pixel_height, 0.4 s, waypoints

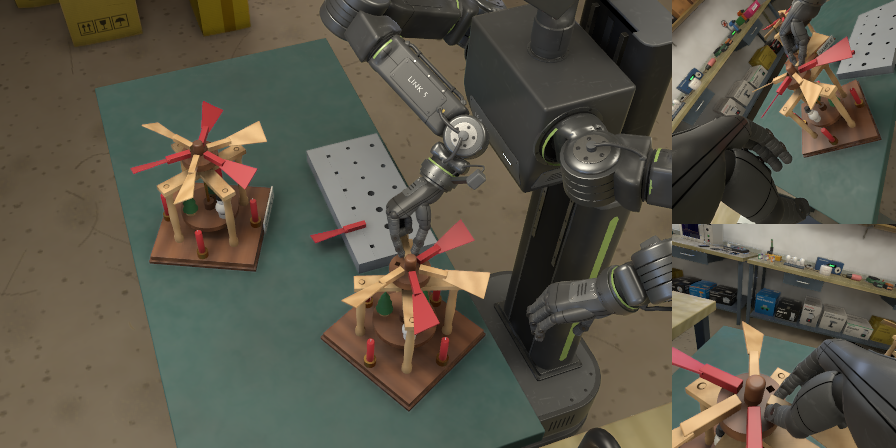R 103 1015 825, 2 87 -49, -99 -6 -15, 1, tips 14 30 104, 13 50 106, 6 38 52, -9 36 47, -18 35 43. L 307 971 650, 0 100 0, 96 0 -28, 36, tips 12 -15 104, 18 -63 105, 3 -64 105, -10 -64 102, -23 -66 92. Base. Camera 1233, -1 75 66, 100 1 0

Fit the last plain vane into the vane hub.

R406237234500499500504t500497499i500503499m500500500r500500500l500500500 L559323262500500500501t500500500i500500500m500500500r500499500 B500500500
